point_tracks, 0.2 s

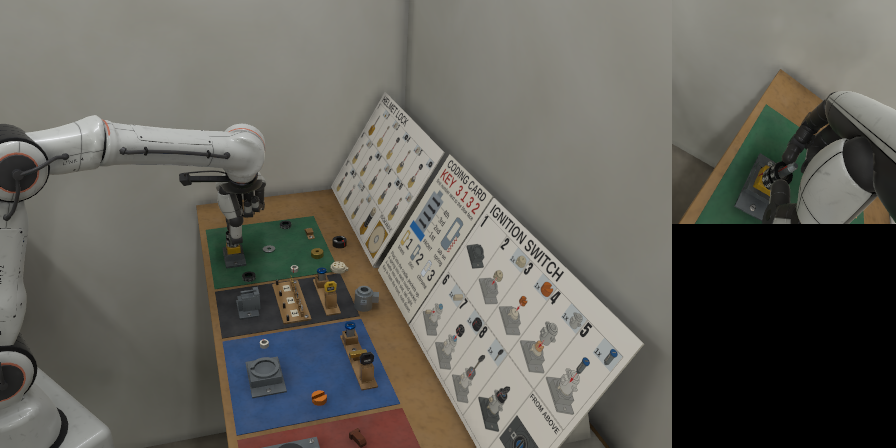R -231 28 1480, 0 88 47, -23 -46 86, 11, tips 24 42 154, 25 87 156, 9 62 97, -14 58 87, -31 57 78. Base. Camera 800, -1 -87 -49
0: (229.0, 187.1, 1.423)
1: (233.8, 238.4, 1.466)
2: (232.4, 231.9, 1.493)
3: (0.024, 0.042, 0.154)
4: (0.025, 0.087, 0.156)
5: (0.009, 0.062, 0.097)
6: (-0.014, 0.058, 0.087)
7: (-0.031, 0.057, 0.078)
base: (0.000, 0.000, 0.000)

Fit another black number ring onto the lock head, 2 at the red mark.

0: (227.1, 186.9, 1.423)
1: (232.0, 237.9, 1.468)
2: (230.7, 232.1, 1.492)
3: (0.024, 0.045, 0.153)
4: (0.025, 0.085, 0.155)
7: (-0.030, 0.057, 0.078)
